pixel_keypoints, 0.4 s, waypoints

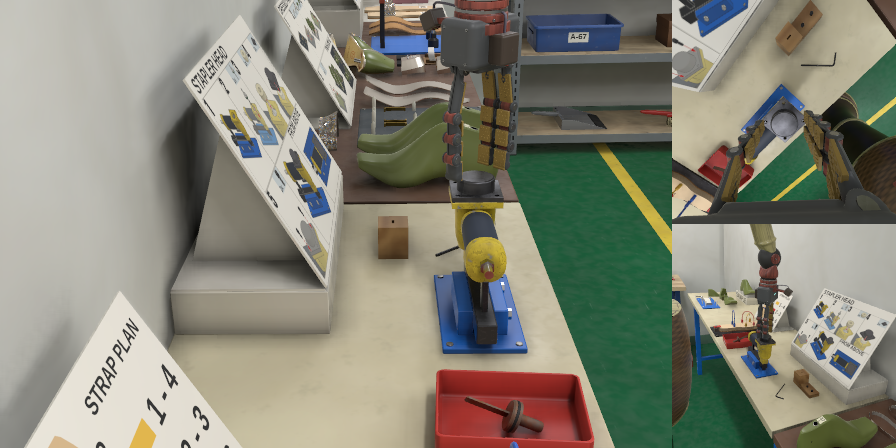R 176 -83 1129, 2 92 39, 74 -27 61, 64. Base. Camera 1355, -3 -92 -39

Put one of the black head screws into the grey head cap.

R605235563590371575615363546 B500500500
